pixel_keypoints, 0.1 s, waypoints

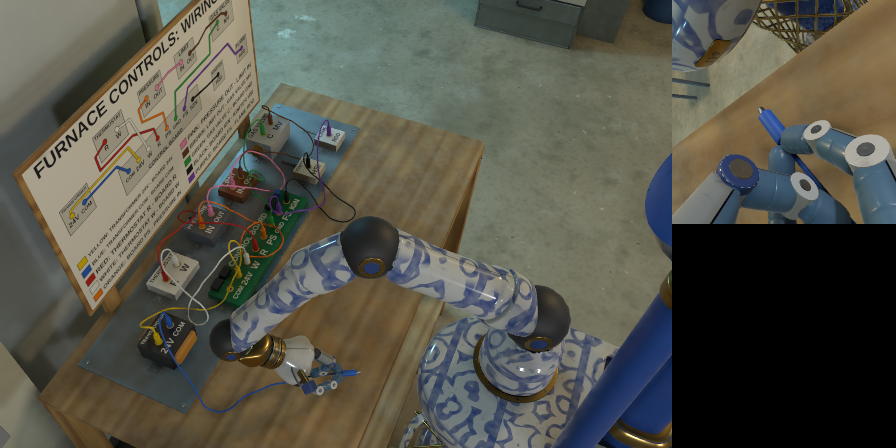R 4 293 1295, 76 35 55, -64 53 56, 13, tips 0 28 101, 8 2 143, -7 3 143. Base. Camera 2071, 1 -63 -77

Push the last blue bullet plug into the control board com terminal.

R443675486496694490490700485t500501501i487499494m511499494 B500500500
